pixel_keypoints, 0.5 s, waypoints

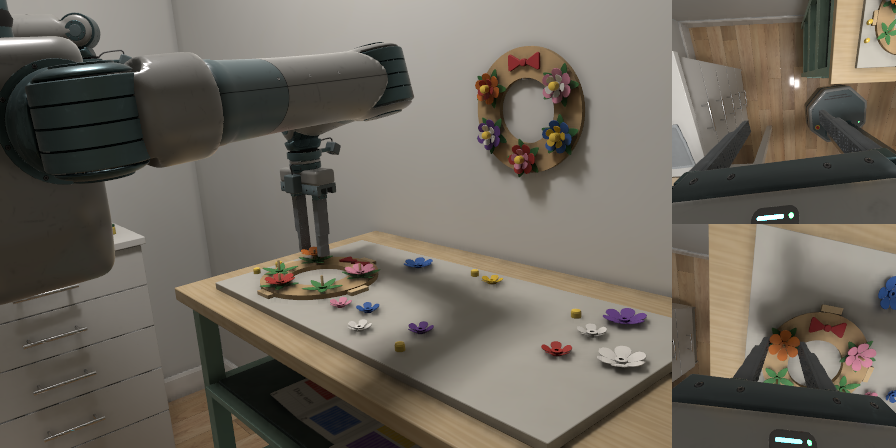R -46 49 1296, 9 97 23, 62 13 -78, 54. L -508 -149 1360, 9 97 23, 67 11 -73, 128. Base. Camera 401, -9 -97 -23

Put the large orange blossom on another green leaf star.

R471455501465534506490545497 L257313500 B500500500
